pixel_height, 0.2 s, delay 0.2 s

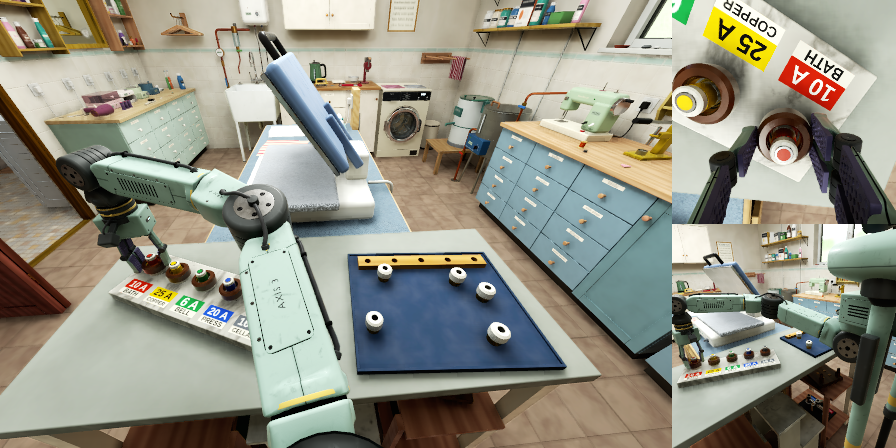R -458 438 430, 0 100 0, -98 0 -20, 49. Base. Camera 503, 0 60 80, 100 0 0

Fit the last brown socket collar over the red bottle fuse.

R151260064500500500512 B500500500
